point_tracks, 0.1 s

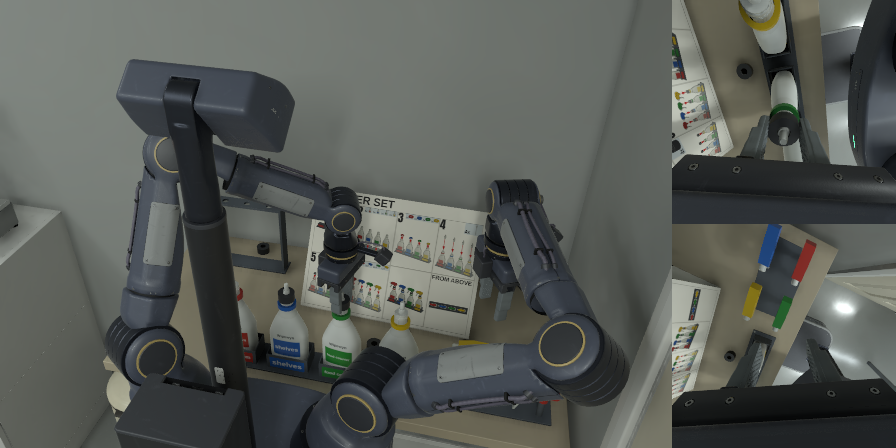R 288 145 1111, 0 82 57, 23 55 -80, 52. L 12 157 1233, 1 82 58, -49 50 -71, 34. Base. Camera 1891, -1 -82 -57
0: (501.9, 249.8, 1.043)
1: (483.5, 289.3, 1.140)
2: (500.9, 315.1, 1.083)
10: (340.7, 253.8, 1.164)
11: (334.3, 308.2, 1.214)
12: (347.2, 292.5, 1.252)
base: (0.000, 0.000, 0.000)

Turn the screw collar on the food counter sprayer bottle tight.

0: (501.9, 249.8, 1.043)
1: (483.5, 289.3, 1.140)
2: (500.9, 315.2, 1.082)
10: (341.0, 254.0, 1.164)
11: (336.9, 302.7, 1.228)
12: (345.4, 299.0, 1.237)
